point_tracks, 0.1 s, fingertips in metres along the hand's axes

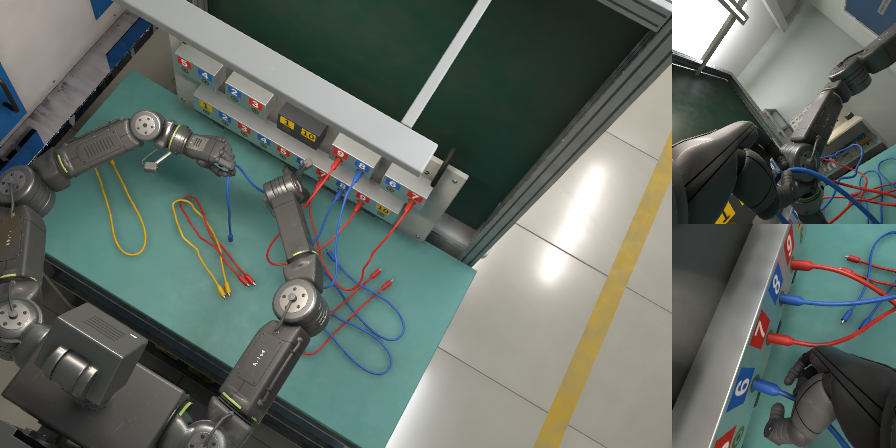R -106 -113 1749, -28 -55 79, 51 62 60, 13, tips 14 21 90, 14 58 92, 5 36 62, -8 33 57, -18 32 50. L -225 -106 1537, 59 54 61, -74 4 67, 0, tips 15 -30 91, 16 -43 92, 6 -38 53, -9 -36 47, -18 -35 42. Base. Camera 1710, 13 -37 -92
0: (303.9, 202.4, 1.654)
1: (288.3, 172.4, 1.739)
2: (295.6, 181.3, 1.759)
3 thumb: (0.014, 0.021, 0.090)
4 index: (0.014, 0.058, 0.092)
5 middle: (0.005, 0.036, 0.062)
6 ring: (-0.008, 0.033, 0.057)
7 little: (-0.018, 0.032, 0.050)
10: (191.5, 140.2, 1.465)
11: (227.8, 174.4, 1.544)
12: (233.8, 173.6, 1.531)
13 thumb: (0.015, -0.030, 0.091)
14 index: (0.016, -0.043, 0.092)
15 middle: (0.006, -0.038, 0.053)
16 ring: (-0.009, -0.036, 0.047)
17 little: (-0.018, -0.035, 0.042)
base: (0.000, 0.000, 0.000)

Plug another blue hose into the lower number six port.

0: (304.3, 203.3, 1.652)
1: (288.6, 173.1, 1.736)
2: (296.0, 182.1, 1.757)
4 index: (0.014, 0.058, 0.091)
5 middle: (0.005, 0.036, 0.063)
6 ring: (-0.009, 0.034, 0.057)
7 little: (-0.017, 0.033, 0.050)
10: (191.5, 139.9, 1.464)
11: (227.8, 174.2, 1.544)
12: (233.8, 173.4, 1.530)
13 thumb: (0.016, -0.046, 0.082)
14 index: (0.019, -0.028, 0.081)
16 ring: (-0.009, -0.036, 0.046)
17 little: (-0.018, -0.034, 0.043)
